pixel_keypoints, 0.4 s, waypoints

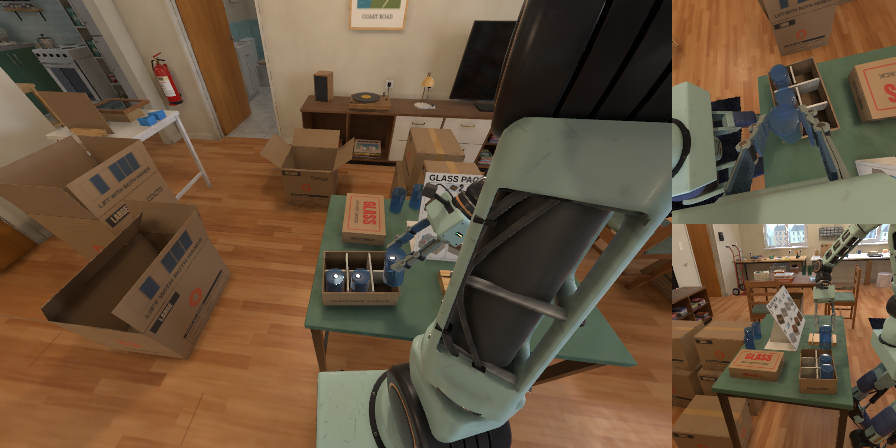R 156 77 563, -58 58 56, 2 -68 73, 51. Base. Camera 666, 0 -70 -72

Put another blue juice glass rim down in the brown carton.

R599513524559563526555534507
